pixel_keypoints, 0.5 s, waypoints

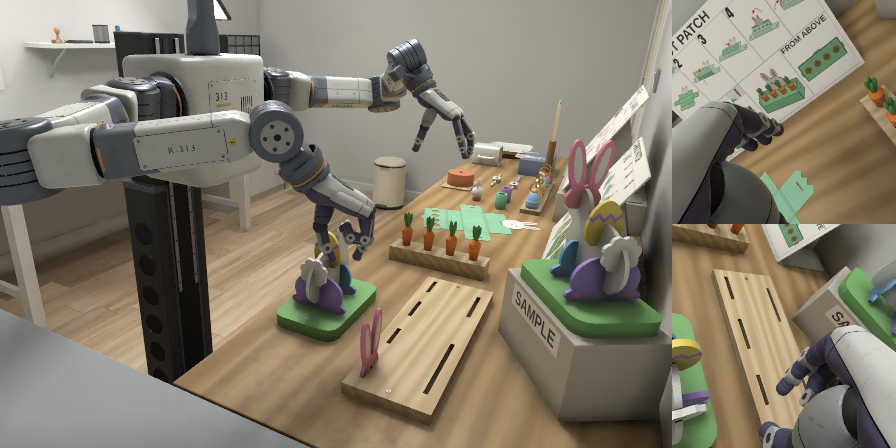R 13 46 764, -1 94 35, 96 -9 27, 14, tips 15 26 124, 15 67 125, 6 44 74, -10 40 66, -22 39 59. L 240 -169 1144, -3 94 35, -88 -19 44, 96, tips 15 12 123, 21 -106 124, 4 -106 125, -13 -107 122, -28 -104 102. Camera 471, 3 -93 -36

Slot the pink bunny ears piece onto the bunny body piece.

R531487393514604414540613381t500500500i500500500m500500499r500500500l501500499 L608309500
